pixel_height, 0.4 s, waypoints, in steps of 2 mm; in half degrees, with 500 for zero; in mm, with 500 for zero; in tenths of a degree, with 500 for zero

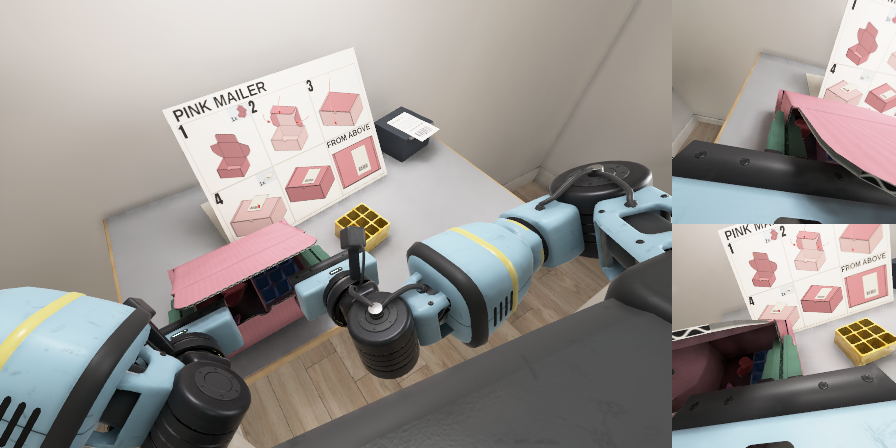R -48 424 315, -48 33 81, 86 2 51, 2. L -215 427 218, -46 47 75, 85 -1 52, 2. Base. Camera 1363, 0 76 65, 100 0 0

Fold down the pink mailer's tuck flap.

R306249470500501500521 L181306469500500500521 B500500500
